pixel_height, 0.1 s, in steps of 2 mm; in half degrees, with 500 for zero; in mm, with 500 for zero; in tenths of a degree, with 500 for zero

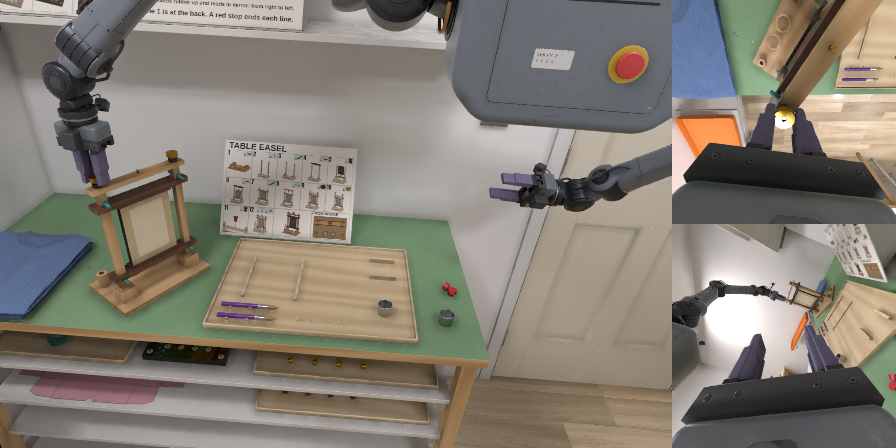R 441 487 1010, -99 -10 -3, -10 86 50, 56. L -495 438 865, 0 100 0, 97 0 -25, 27. Base. Camera 1593, 3 52 85, 100 -5 0

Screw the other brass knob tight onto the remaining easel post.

R499185553500500500500 L095177577500552500473 B500500500
